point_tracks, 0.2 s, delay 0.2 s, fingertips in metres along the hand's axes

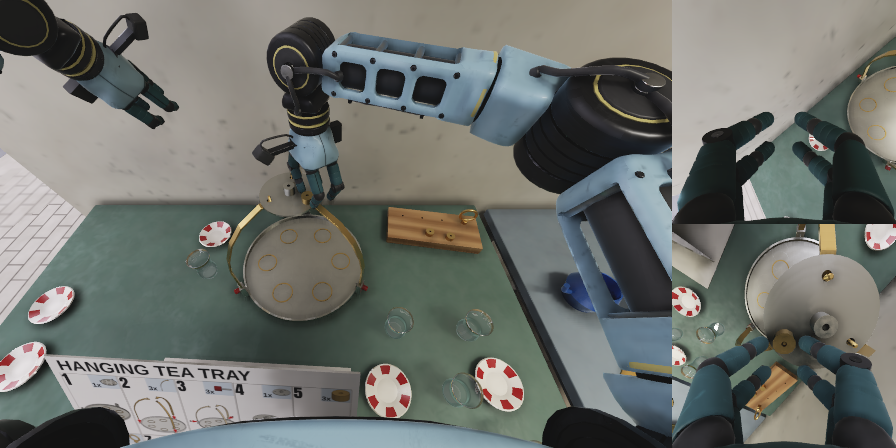R -38 -63 473, 0 61 79, -54 -66 52, 30, tips 19 -23 131, 19 23 131, -19 23 131, -19 -23 131. L -326 -217 454, 0 -4 100, 71 71 3, 21, tips 19 18 131, 19 -18 131, -19 -18 131, -19 18 131. Base. Head 0 52. Camera 635, 0 -61 -79
0: (309.6, 132.6, 0.378)
1: (321.8, 197.7, 0.460)
2: (308.5, 182.0, 0.486)
3 thumb: (0.019, -0.023, 0.131)
4 index: (0.019, 0.023, 0.131)
5 middle: (-0.019, 0.023, 0.131)
6 ring: (-0.019, -0.023, 0.131)
10: (91.8, 64.1, 0.334)
11: (163.9, 111.7, 0.455)
12: (147.8, 95.6, 0.454)
13 thumb: (0.019, 0.018, 0.131)
14 index: (0.019, -0.018, 0.131)
15 middle: (-0.019, -0.018, 0.131)
16 ring: (-0.019, 0.018, 0.131)
base: (0.000, 0.000, 0.000)
head: (-0.001, 0.909)

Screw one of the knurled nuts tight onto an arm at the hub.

0: (309.5, 132.3, 0.378)
1: (320.7, 196.0, 0.462)
2: (309.4, 183.1, 0.483)
3 thumb: (0.019, -0.019, 0.131)
4 index: (0.019, 0.018, 0.131)
5 middle: (-0.019, 0.018, 0.131)
6 ring: (-0.019, -0.018, 0.131)
10: (91.9, 64.0, 0.334)
11: (163.9, 111.7, 0.455)
12: (147.7, 95.5, 0.454)
13 thumb: (0.019, 0.019, 0.131)
14 index: (0.019, -0.019, 0.131)
15 middle: (-0.019, -0.019, 0.131)
